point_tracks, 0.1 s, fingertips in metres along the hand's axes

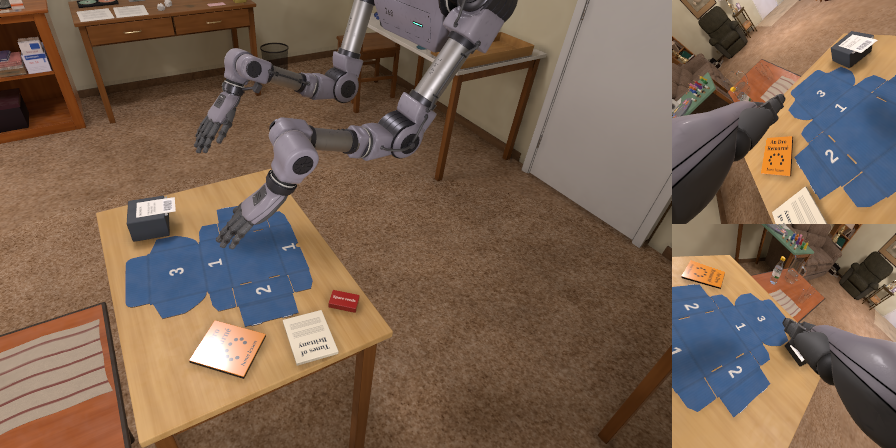R -310 -251 1358, 14 72 68, -73 54 -42, 30, tips 55 104 75, 30 143 97, 5 153 102, -20 145 97, -44 122 85. L -159 14 1043, 12 70 70, 97 -24 7, 27, tips 55 -104 75, 30 -139 102, 5 -153 102, -20 -144 97, -44 -122 85. Base. Camera 1702, 2 -77 -64
0: (219.2, 103.2, 1.277)
1: (238.5, 135.5, 1.369)
2: (224.9, 143.1, 1.348)
3 thumb: (0.055, 0.104, 0.075)
4 index: (0.030, 0.143, 0.097)
5 middle: (0.005, 0.153, 0.102)
6 ring: (-0.020, 0.145, 0.097)
7 little: (-0.044, 0.122, 0.085)
10: (252.8, 190.0, 0.959)
11: (275.9, 226.5, 1.045)
12: (255.8, 231.6, 1.042)
13 thumb: (0.055, -0.104, 0.075)
14 index: (0.030, -0.139, 0.102)
15 middle: (0.005, -0.153, 0.102)
16 ring: (-0.020, -0.144, 0.097)
17 little: (-0.044, -0.122, 0.085)
base: (0.000, 0.000, 0.000)

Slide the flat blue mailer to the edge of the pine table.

0: (220.2, 109.8, 1.290)
1: (239.3, 141.4, 1.381)
2: (225.7, 149.0, 1.360)
6 ring: (-0.020, 0.144, 0.098)
7 little: (-0.044, 0.122, 0.086)
10: (253.8, 197.5, 0.972)
11: (276.6, 233.0, 1.058)
12: (256.4, 238.1, 1.054)
14 index: (0.030, -0.141, 0.099)
15 middle: (0.005, -0.154, 0.102)
16 ring: (-0.020, -0.144, 0.098)
